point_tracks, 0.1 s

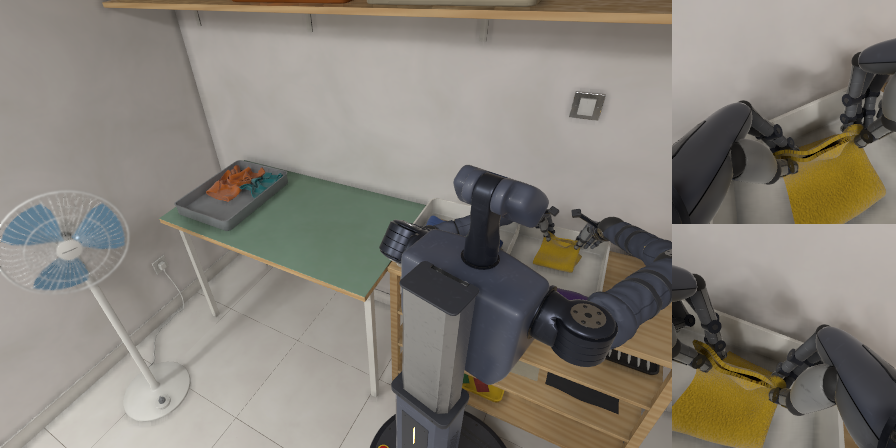R 846 65 1483, -13 61 78, 58 -59 56, 4, tips 14 29 126, 21 49 125, 4 47 126, -12 47 122, -28 49 109. L 768 40 1531, 48 78 40, -57 62 -53, 1, tips 14 -34 126, 25 -50 126, 7 -51 127, -10 -43 56, -22 -42 51. Base. Camera 1880, -9 -79 -60
0: (598.8, 220.3, 1.390)
1: (576.7, 243.7, 1.476)
2: (578.5, 239.5, 1.490)
3: (0.014, 0.029, 0.126)
4: (0.021, 0.049, 0.125)
5: (0.004, 0.047, 0.126)
6: (-0.012, 0.047, 0.122)
7: (-0.028, 0.049, 0.109)
10: (538.6, 207.5, 1.483)
11: (547.4, 235.9, 1.525)
12: (549.2, 232.2, 1.536)
13: (0.014, -0.034, 0.126)
14: (0.025, -0.050, 0.126)
15: (0.007, -0.051, 0.127)
16: (-0.010, -0.043, 0.056)
17: (-0.022, -0.042, 0.051)
base: (0.000, 0.000, 0.000)

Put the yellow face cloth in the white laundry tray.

0: (599.0, 220.6, 1.394)
1: (577.1, 243.6, 1.482)
2: (578.6, 240.1, 1.493)
3: (0.016, 0.047, 0.121)
4: (0.020, 0.041, 0.122)
5: (0.005, 0.044, 0.124)
6: (-0.012, 0.048, 0.122)
7: (-0.028, 0.050, 0.109)
10: (539.1, 207.6, 1.487)
11: (547.9, 235.9, 1.529)
12: (549.6, 232.3, 1.540)
13: (0.016, -0.053, 0.121)
14: (0.022, -0.044, 0.123)
15: (0.006, -0.041, 0.122)
16: (-0.011, -0.043, 0.056)
